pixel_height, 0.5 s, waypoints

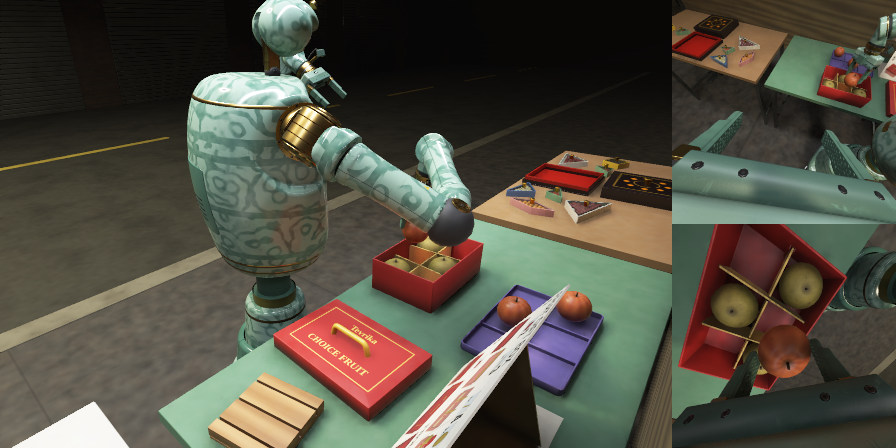R 214 480 1049, -11 99 11, -99 -11 -2, 70. L -9 219 1539, 71 63 -32, -50 13 -85, 110. Base. Camera 637, -1 41 91, 100 1 0

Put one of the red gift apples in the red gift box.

R416239110499498500494 L333098418
